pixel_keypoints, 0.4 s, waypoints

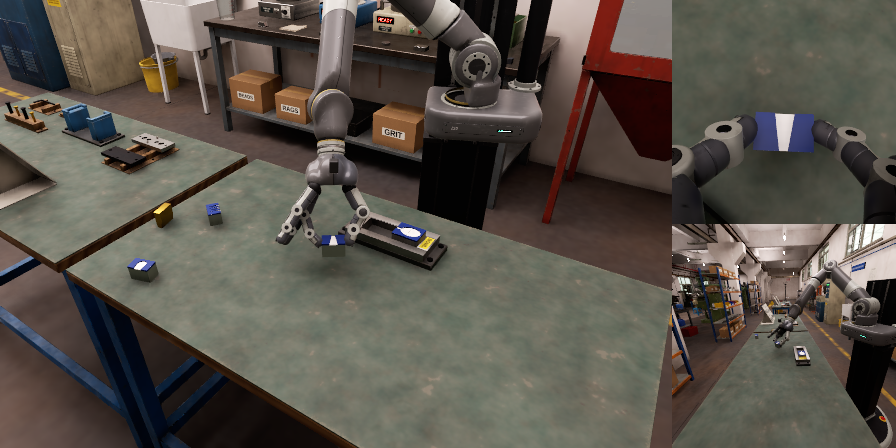R -6 27 1046, 3 100 -6, -100 3 -1, 43, tips 0 -34 176, 30 108 170, 0 32 178, -30 106 172. Camera 708, -2 -83 -56

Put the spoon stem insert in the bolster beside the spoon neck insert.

R529405498524490496504482514t500524492i500496502m500463485r500502499
